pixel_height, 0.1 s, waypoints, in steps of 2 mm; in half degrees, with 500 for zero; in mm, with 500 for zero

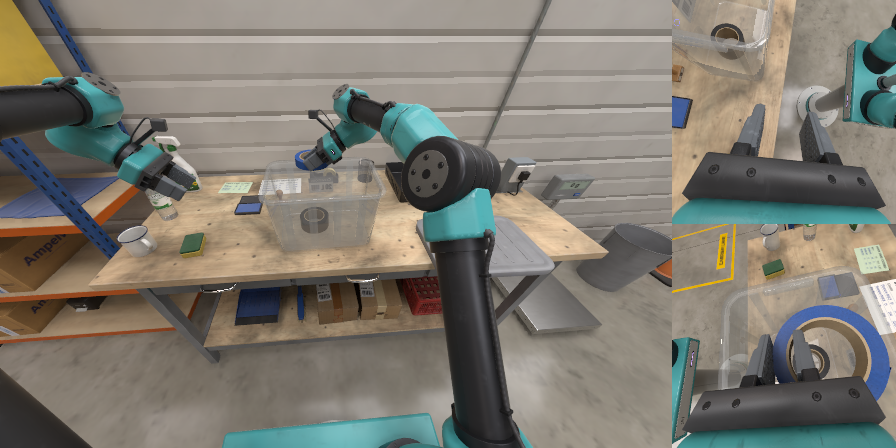R -83 309 661, -82 57 -7, -8 0 100, 24. L -366 280 467, 70 71 6, 9 0 -100, 45. Camera 1510, 0 65 76, 100 0 0

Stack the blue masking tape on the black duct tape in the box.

R309161601500500500476 L175186615500500500500
